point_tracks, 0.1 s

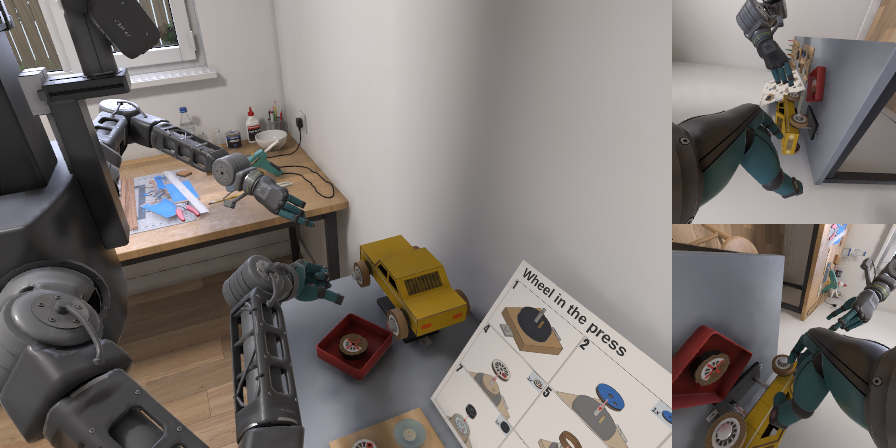R 3 133 868, 89 23 39, -35 -22 91, 32, tips 15 15 108, 16 79 109, 6 43 74, -10 40 66. L -76 -11 1078, 81 44 39, -31 -25 92, 49, tips 15 -3 125, 15 -90 126, 6 -44 74, -10 -41 66. Camera 692, -5 -85 -52
0: (278.9, 279.5, 0.821)
1: (341.1, 295.5, 0.845)
2: (331.9, 286.0, 0.892)
3: (0.015, 0.015, 0.108)
4: (0.016, 0.079, 0.109)
5: (0.006, 0.043, 0.074)
6: (-0.010, 0.040, 0.066)
10: (260.7, 195.5, 1.032)
11: (300.5, 215.0, 1.110)
12: (307.3, 221.8, 1.047)
13: (0.015, -0.003, 0.125)
14: (0.015, -0.090, 0.126)
15: (0.006, -0.044, 0.074)
16: (-0.010, -0.041, 0.066)

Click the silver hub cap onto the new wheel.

0: (281.2, 275.3, 0.788)
1: (341.8, 300.6, 0.817)
2: (332.3, 289.0, 0.863)
3: (0.016, 0.015, 0.108)
5: (0.007, 0.043, 0.074)
10: (260.8, 195.4, 1.032)
11: (300.5, 214.9, 1.110)
12: (307.4, 221.7, 1.047)
13: (0.015, -0.003, 0.124)
14: (0.014, -0.090, 0.126)
